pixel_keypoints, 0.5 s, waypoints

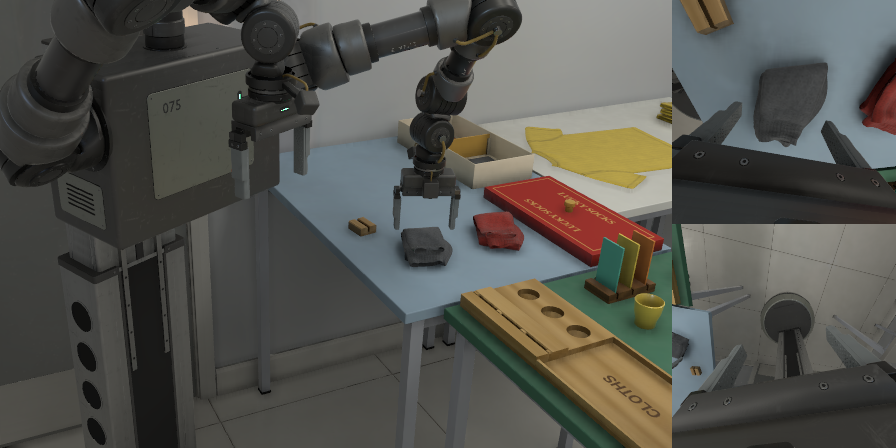R -91 -67 1156, -2 90 43, -64 32 -70, 110. L 192 -2 1756, -3 90 43, 100 0 6, 110. Base. Camera 822, 3 -90 -43

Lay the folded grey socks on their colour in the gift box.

R436308500466411500405449500 L589457512604531512564531513 B500500500
